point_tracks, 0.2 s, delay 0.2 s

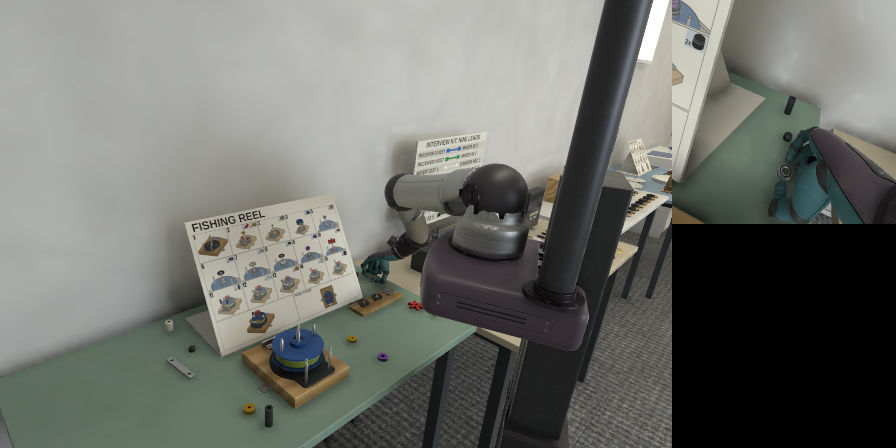R 123 199 1563, -30 95 10, -69 -29 66, 19, tips 16 23 106, 17 70 107, 6 44 74, -10 40 66, -21 39 60. Base. Camera 732, 6 -93 -35
0: (381.2, 247.7, 1.551)
1: (374.6, 282.4, 1.550)
2: (366.3, 278.2, 1.576)
3: (0.016, 0.023, 0.106)
4: (0.017, 0.070, 0.107)
5: (0.006, 0.044, 0.074)
6: (-0.010, 0.040, 0.066)
7: (-0.021, 0.039, 0.060)
base: (0.000, 0.000, 0.000)

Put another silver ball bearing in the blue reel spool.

0: (381.2, 247.7, 1.551)
1: (373.7, 281.8, 1.553)
2: (367.2, 278.6, 1.573)
3: (0.017, 0.027, 0.106)
4: (0.018, 0.062, 0.107)
7: (-0.020, 0.039, 0.059)
